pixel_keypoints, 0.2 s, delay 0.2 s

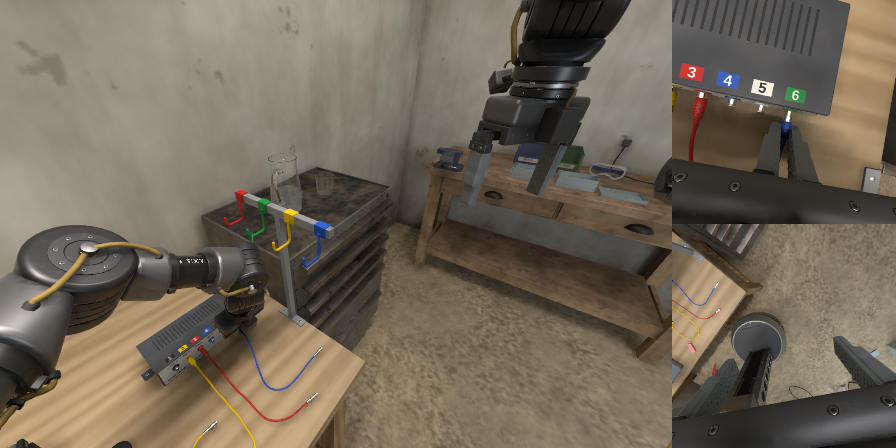R 239 -47 369, 0 85 53, 96 -15 25, 110. L -261 278 693, -31 66 68, 60 -42 68, 10. Base. Camera 635, 0 -85 -52

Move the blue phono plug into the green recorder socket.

R700310503627457502700441502 L400620514402645508395653517 B500500499
